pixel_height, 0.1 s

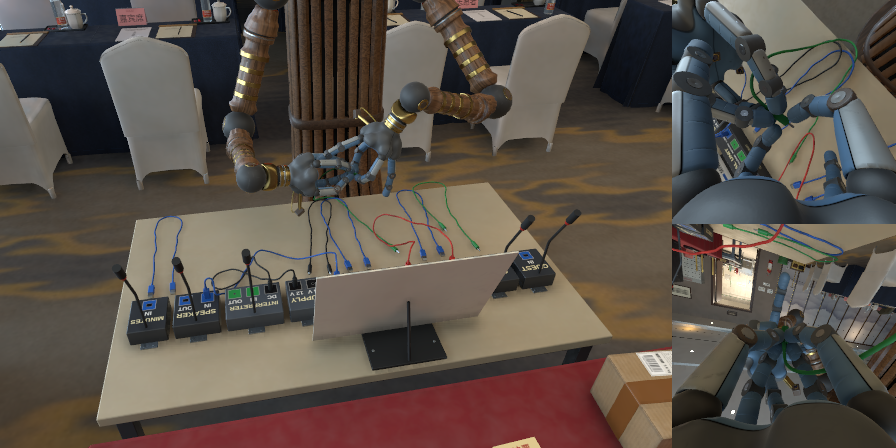R 35 767 1280, 94 14 33, -22 -50 84, 7, tips 0 -12 178, 14 0 178, 1 14 178, -13 -1 178. L 56 783 1285, -56 82 -11, -19 0 98, 19, tips 0 20 162, 121 0 175, -1 -19 162, -120 0 175. Base. Camera 965, 0 60 80, 100 0 0

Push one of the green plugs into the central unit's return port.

R347172198503502501493t500510494i486501492m498484491r517501490 L357170196500500500504t500501500i519500487m501497501r483500489 B500500500
